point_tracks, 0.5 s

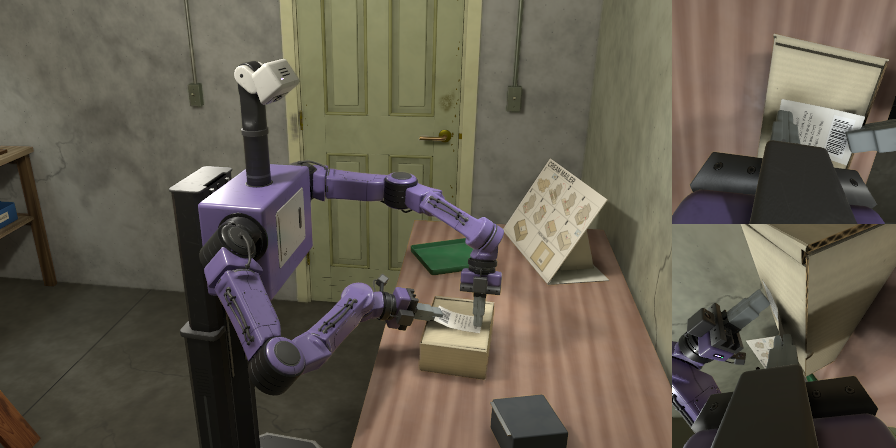R 250 225 1595, 94 17 30, -30 84 45, 0. L 348 237 1564, -5 99 12, -96 -8 28, 0. Base. Camera 1736, -3 -93 -38
0: (391.3, 306.4, 1.560)
1: (436.6, 309.7, 1.591)
2: (433.6, 316.0, 1.600)
10: (480.8, 271.4, 1.549)
11: (473.0, 319.1, 1.566)
12: (481.3, 320.1, 1.561)
base: (0.000, 0.000, 0.000)

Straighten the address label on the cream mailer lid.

0: (391.5, 305.6, 1.558)
1: (438.0, 306.5, 1.586)
2: (432.8, 317.6, 1.602)
10: (475.2, 267.1, 1.549)
11: (467.2, 314.8, 1.566)
12: (475.6, 315.8, 1.561)
